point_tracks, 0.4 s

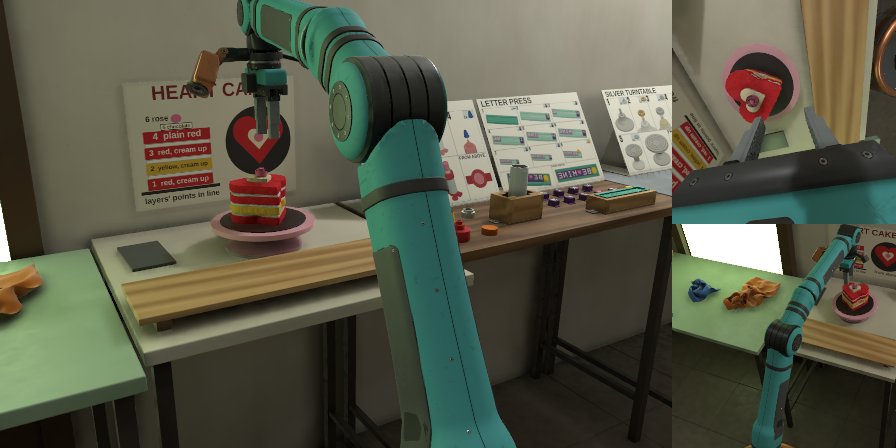R -138 -189 1218, 1 95 30, 47 26 -84, 56. Camera 460, -1 -95 -30
0: (264.1, 67.9, 1.182)
1: (259.8, 126.8, 1.250)
2: (273.8, 131.9, 1.186)

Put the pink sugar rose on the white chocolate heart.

0: (264.2, 68.5, 1.179)
1: (260.0, 127.6, 1.247)
2: (274.1, 132.7, 1.183)
